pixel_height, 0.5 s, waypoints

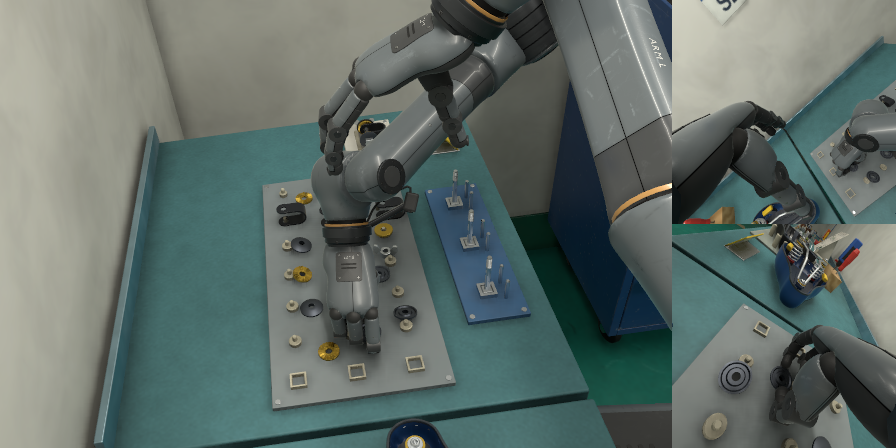R -22 751 611, 1 100 -2, -4 -2 -100, 15, tips 17 24 108, 26 67 109, 6 44 70, -13 40 61. L 26 385 551, 0 100 0, 100 0 -1, 96, tips 17 13 122, 29 -106 123, 6 -107 125, -18 -107 121. Camera 753, -6 66 75, 100 8 0

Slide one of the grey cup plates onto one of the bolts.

R377313034500500500485t500503499i500495498m500500496r500501498 L396139369
